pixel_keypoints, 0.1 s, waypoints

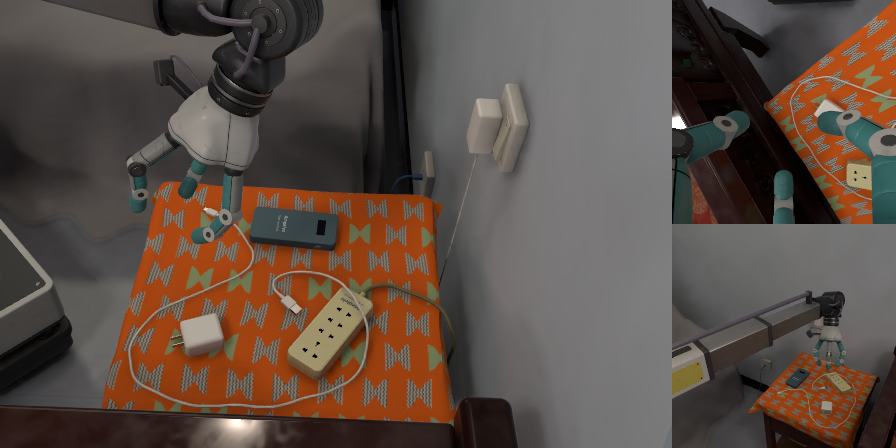R -174 -19 762, -49 70 52, 80 13 59, 65, tips 0 -41 147, 35 20 147, -35 20 147. Camera 1382, 6 -67 -74

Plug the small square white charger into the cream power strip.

R387391541307502537380514538t500500500i500500500m500501500
